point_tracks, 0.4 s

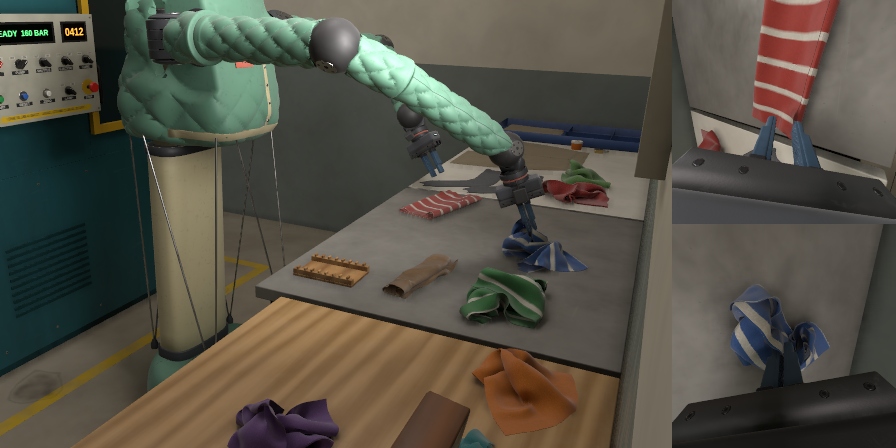R 494 4 1623, 37 90 22, 91 -30 -28, 3. L 332 -173 2108, 41 91 -10, -62 36 70, 23. Base. Camera 1393, 2 -95 -32
0: (515.5, 181.2, 1.596)
1: (525.4, 226.0, 1.626)
2: (534.4, 223.3, 1.620)
10: (420.2, 137.8, 2.120)
11: (431.0, 173.0, 2.123)
12: (440.5, 167.6, 2.093)
base: (0.000, 0.000, 0.000)

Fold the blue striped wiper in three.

0: (506.8, 161.5, 1.592)
1: (517.0, 206.7, 1.623)
2: (526.9, 203.5, 1.616)
10: (420.3, 137.9, 2.120)
11: (431.0, 173.1, 2.123)
12: (440.6, 167.8, 2.094)
